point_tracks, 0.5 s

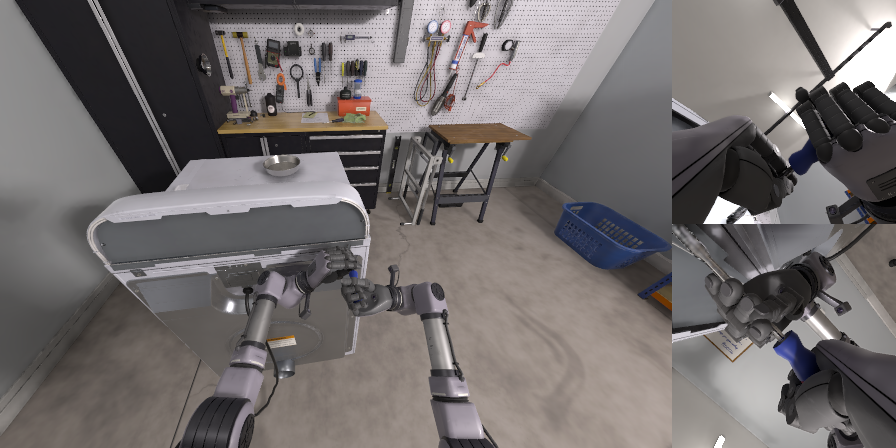R 29 126 505, -38 -55 -74, -91 34 22, 0, tips 20 63 108, 21 39 64, 5 39 68, -11 35 61, -27 38 56. L 55 115 612, 98 -9 16, -3 77 64, 0, tips 14 -47 122, 21 -51 125, 5 -46 123, -11 -48 122, -30 -56 109. Base. Head 0 40. Camera 1385, 0 -76 -64
0: (363.5, 295.7, 0.594)
1: (352.2, 277.7, 0.503)
2: (344.0, 280.3, 0.507)
3: (0.020, 0.063, 0.108)
4: (0.021, 0.039, 0.064)
5: (0.005, 0.039, 0.068)
6: (-0.011, 0.035, 0.061)
7: (-0.027, 0.038, 0.056)
10: (311.2, 270.6, 0.594)
11: (354.8, 267.6, 0.619)
12: (355.4, 262.8, 0.606)
13: (0.014, -0.047, 0.122)
14: (0.021, -0.051, 0.125)
15: (0.005, -0.046, 0.123)
16: (-0.011, -0.048, 0.122)
17: (-0.030, -0.056, 0.109)
base: (0.000, 0.000, 0.000)
head: (0.001, 0.698)

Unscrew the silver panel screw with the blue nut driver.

0: (376.6, 282.7, 0.578)
1: (334.0, 287.5, 0.528)
2: (332.0, 291.3, 0.542)
3: (0.026, 0.083, 0.089)
4: (0.021, 0.043, 0.062)
5: (0.005, 0.043, 0.063)
6: (-0.011, 0.038, 0.056)
7: (-0.026, 0.034, 0.053)
10: (308.9, 268.3, 0.594)
11: (352.5, 265.2, 0.619)
12: (353.1, 260.3, 0.607)
13: (0.021, -0.082, 0.099)
14: (0.019, -0.027, 0.112)
15: (0.005, -0.038, 0.118)
16: (-0.010, -0.041, 0.119)
17: (-0.031, -0.056, 0.109)
base: (0.000, 0.000, -0.001)
